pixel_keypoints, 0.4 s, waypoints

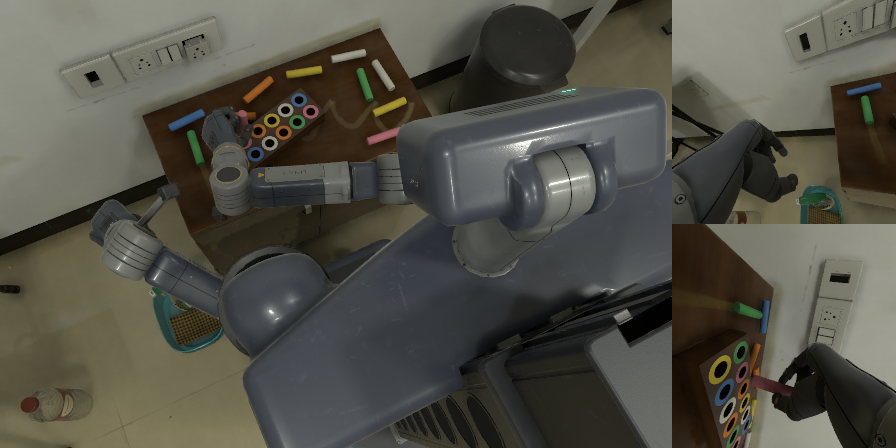R -194 -205 1092, 41 -48 78, -85 -51 14, 6, tips 15 32 124, 16 60 125, 7 45 66, -10 42 59, -22 41 53. L -368 5 989, 6 19 98, 82 55 -16, 17, tips 15 -24 124, 15 -69 125, 6 -44 74, -10 -40 66, -21 -40 59. Base. Camera 1479, 4 -32 -95

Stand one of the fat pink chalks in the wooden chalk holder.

R370397513406361509398356508t500504499i501496499m500500500r500499500l501501500 L273482500312511500295493500t500500500i500500500m500500500r500500500l500500500
